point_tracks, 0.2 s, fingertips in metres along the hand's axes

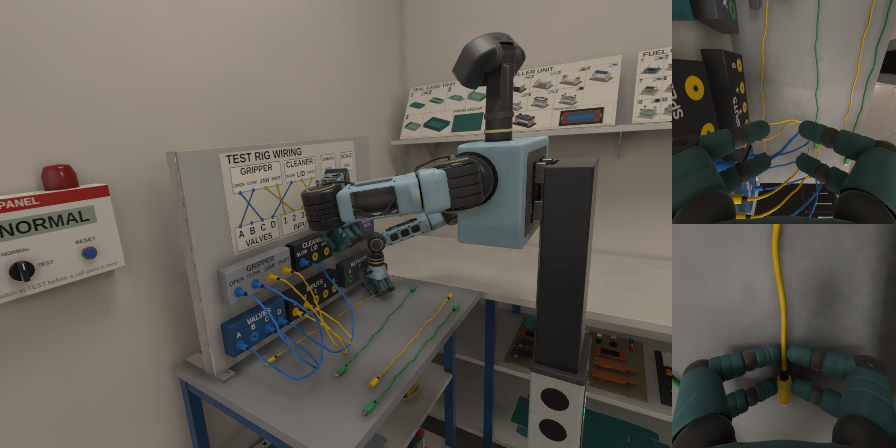R 163 281 1413, 7 97 23, -66 -13 74, 4, tips 18 -10 109, 19 11 109, -19 13 108, -19 -13 108. L 20 82 1139, 8 97 23, 80 8 -60, 24, tips 19 20 109, 19 -20 109, -19 -20 109, -19 20 109. Base. Camera 602, -8 -97 -23
0: (375.8, 266.6, 1.385)
1: (379.7, 296.7, 1.404)
2: (375.0, 295.0, 1.422)
3 thumb: (0.018, -0.010, 0.109)
4 index: (0.019, 0.011, 0.109)
5 middle: (-0.019, 0.013, 0.108)
6 ring: (-0.019, -0.013, 0.108)
10: (338.6, 211.8, 1.111)
11: (347.3, 250.3, 1.126)
12: (335.9, 248.6, 1.152)
13 thumb: (0.019, 0.020, 0.109)
14 index: (0.019, -0.020, 0.109)
15 middle: (-0.019, -0.020, 0.109)
16 ring: (-0.019, 0.020, 0.109)
base: (0.000, 0.000, 0.000)

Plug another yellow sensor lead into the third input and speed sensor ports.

0: (376.0, 267.9, 1.387)
1: (379.5, 297.9, 1.407)
2: (375.6, 296.5, 1.422)
3 thumb: (0.018, -0.006, 0.109)
4 index: (0.019, 0.007, 0.110)
5 middle: (-0.019, 0.015, 0.109)
6 ring: (-0.019, -0.015, 0.109)
10: (338.4, 211.8, 1.113)
11: (347.1, 250.3, 1.127)
12: (335.7, 248.6, 1.153)
13 thumb: (0.019, 0.021, 0.109)
